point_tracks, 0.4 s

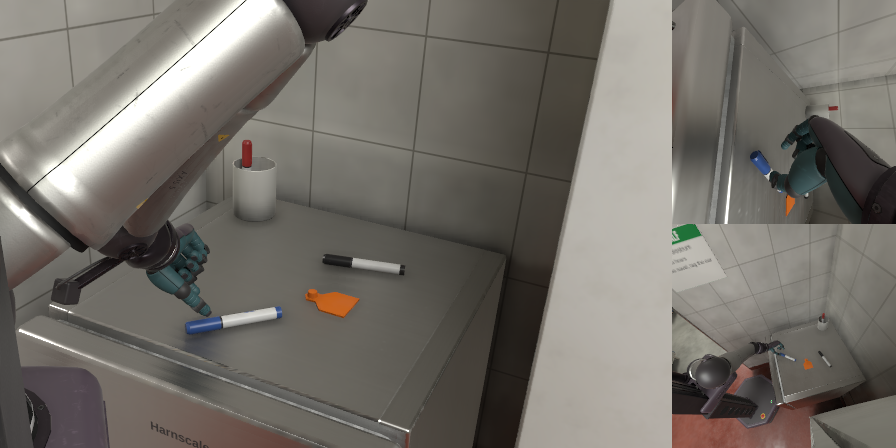R -187 99 943, 47 67 58, -42 -41 81, 23, tips 15 20 124, 15 73 126, 6 43 74, -10 40 66, -21 39 59. Camera 543, 6 -91 -42
0: (140.1, 238.0, 0.873)
1: (200.4, 304.5, 0.925)
2: (192.0, 288.6, 0.960)
3: (0.015, 0.020, 0.124)
4: (0.015, 0.073, 0.126)
5: (0.006, 0.043, 0.074)
6: (-0.010, 0.040, 0.066)
7: (-0.021, 0.039, 0.059)

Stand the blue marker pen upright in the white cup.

0: (138.9, 241.9, 0.868)
1: (198.4, 310.4, 0.917)
2: (190.8, 294.0, 0.953)
5: (0.006, 0.044, 0.074)
